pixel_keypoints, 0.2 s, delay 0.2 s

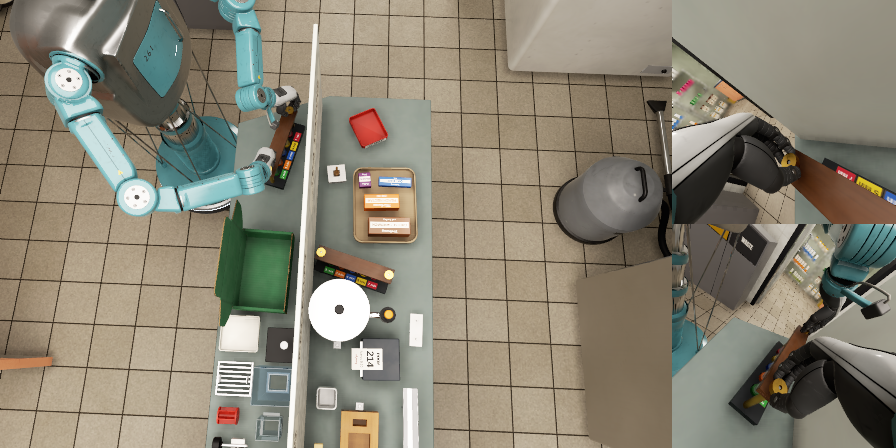R -215 -172 1454, 0 24 97, 27 -93 23, 16, tips 13 32 124, 24 63 125, 5 64 125. L -153 -368 1504, 0 24 97, -68 71 -17, 16, tips 18 -33 124, 25 -64 125, 6 -63 125. Base. Camera 1504, 0 -25 -97

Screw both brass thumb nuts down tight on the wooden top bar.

R425394500430422501433412499t507533485i497484494m500483492 L448300500450332501455326499t501468485i496519493m499518491 B500500500
